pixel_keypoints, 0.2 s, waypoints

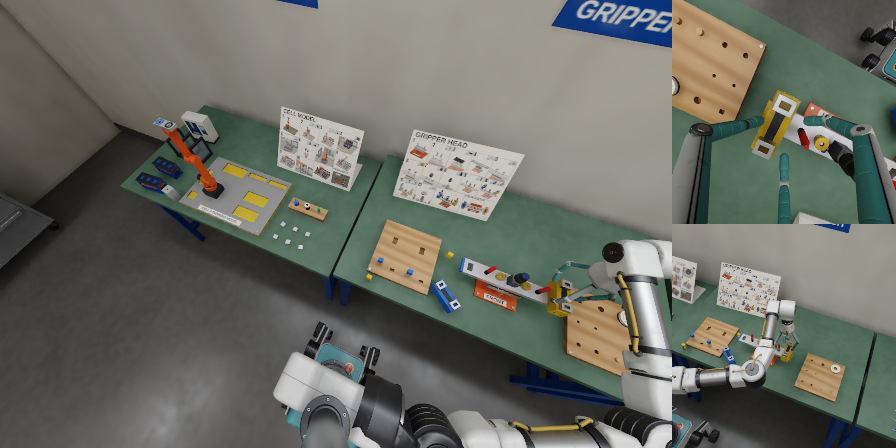R 727 221 800, 3 50 87, -89 -39 25, 68, tips 0 -41 200, 35 20 199, -35 20 199. Base. Camera 973, -1 -47 -88

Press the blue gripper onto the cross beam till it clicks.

R753579456737611454704581470t500500500i499500500m500500500 B500500500
